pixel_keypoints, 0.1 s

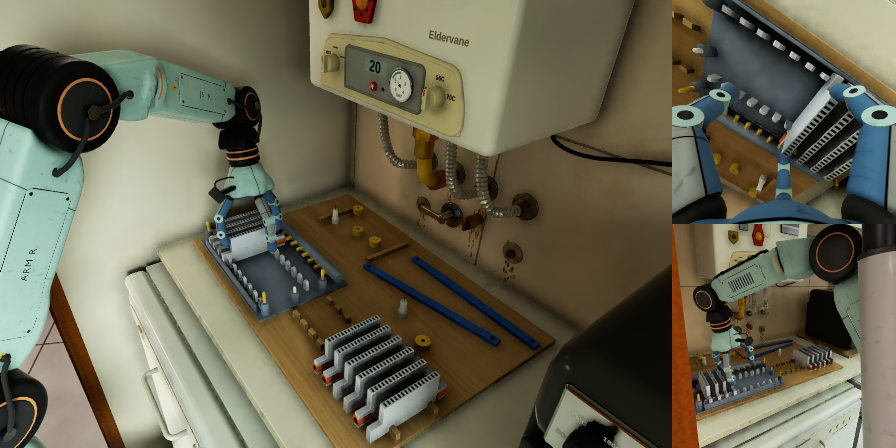R -154 26 912, 12 93 35, -54 -24 81, 111, tips 0 -62 146, 55 32 146, -56 32 146. Base. Camera 580, 1 -85 -53

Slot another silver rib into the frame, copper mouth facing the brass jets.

R412431500434529507411507493t500496500i488499501m513500502 B500500500
